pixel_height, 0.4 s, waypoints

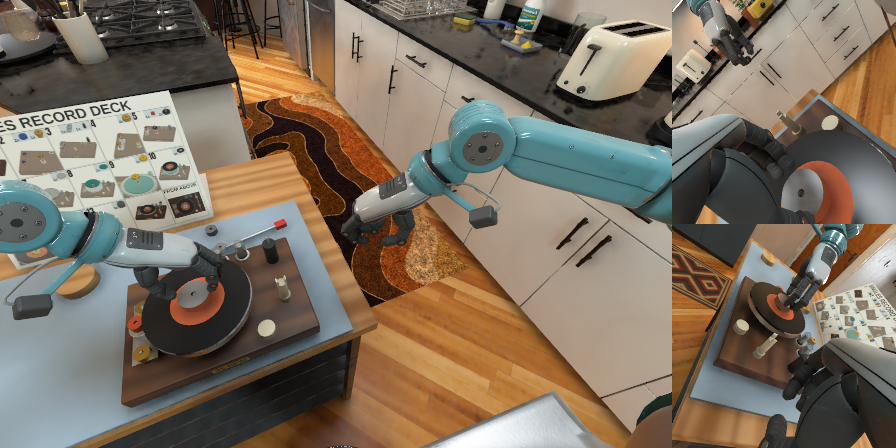R 65 389 299, 0 100 0, -100 0 5, 10, tips 18 29 106, 18 65 107, 6 43 75. L -233 421 237, -1 100 0, -93 0 -37, 45, tips 15 -17 124, 24 -77 125, 6 -77 125. Base. Head -18 49. Camera 561, 0 75 66, 100 0 0

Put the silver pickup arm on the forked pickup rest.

R374243172500500500499t500499500i500500500m500500500 L187264154500483500491t500496500i500504500m500504500 B500500500
